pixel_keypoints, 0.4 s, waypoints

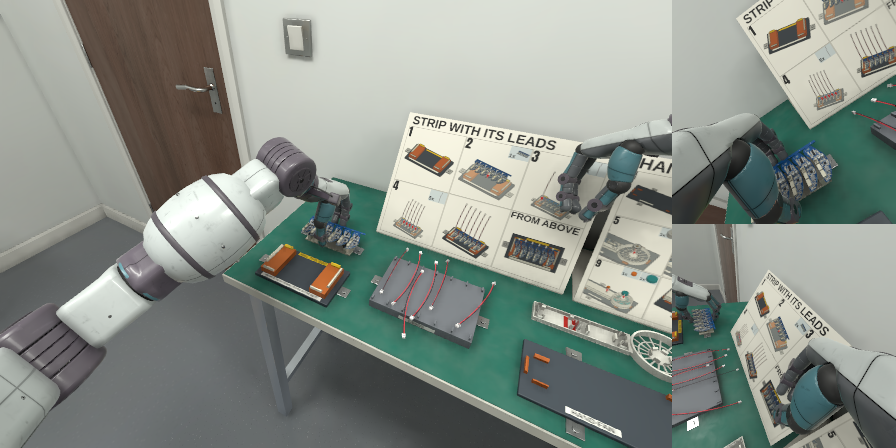R 438 -31 585, -22 88 41, -22 -46 86, 14, tips 21 40 153, 30 75 154, 6 75 154. L -9 12 787, 2 77 64, -50 56 -66, 62, tips 21 -14 153, 30 -97 155, 6 -97 154. Base. Camera 531, 0 -79 -61

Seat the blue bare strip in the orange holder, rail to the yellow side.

R778375500748478504733468496t500500500i500501500m500500500 L484447444478526455493500445t500494500i500504500m500502500 B500500500
